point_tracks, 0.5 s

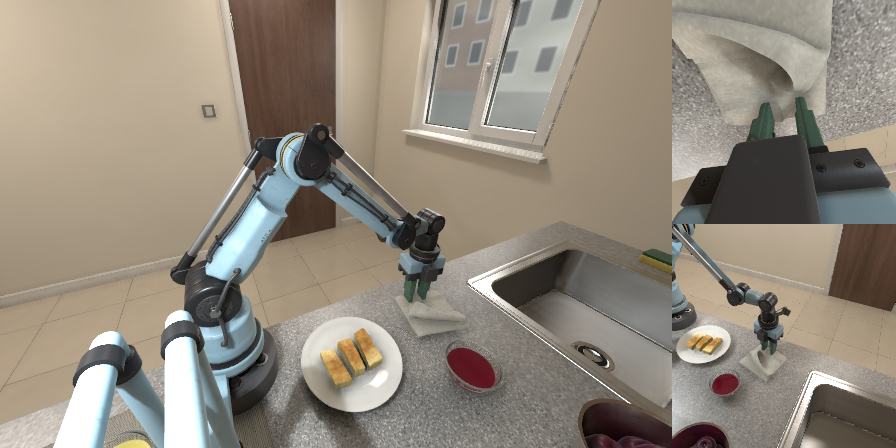R 206 183 667, 0 88 47, -96 13 -24, 28. Camera 1404, 0 -88 -47
0: (421.8, 255.3, 0.610)
1: (422.3, 291.3, 0.672)
2: (405.9, 294.9, 0.661)

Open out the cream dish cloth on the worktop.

0: (421.8, 255.3, 0.610)
1: (420.8, 291.6, 0.671)
2: (407.4, 294.5, 0.662)
